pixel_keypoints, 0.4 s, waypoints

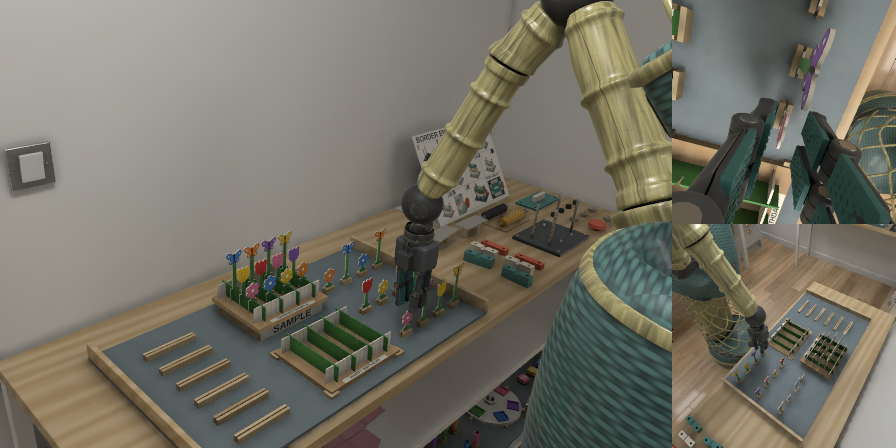R 167 166 1390, -5 90 43, 71 33 -62, 24. Base. Camera 833, 5 -91 -42

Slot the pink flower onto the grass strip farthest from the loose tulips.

R579548506566613505581625505 B500500500
